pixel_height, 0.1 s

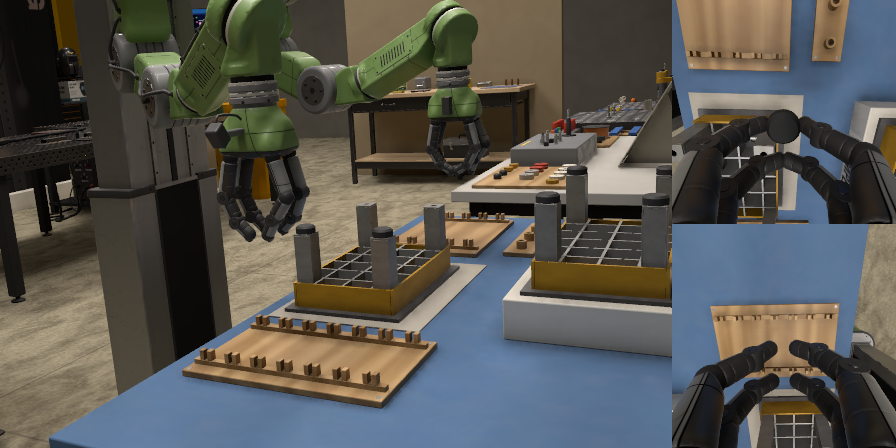R -101 189 887, 0 100 0, -89 0 45, 10, tips 18 -13 146, 18 13 147, -18 13 146, -18 -13 146. L 209 201 1328, 1 100 0, 89 -1 -45, 24, tips 19 19 146, 18 -21 146, -18 -5 141, -18 5 141. Base. Camera 385, -2 21 98, 100 7 0

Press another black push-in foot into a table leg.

R265226195500500500499t500500500i500500500m500499500r500500500 L437178174500500501485t500468483i500545473m500526483r500474482 B500500500
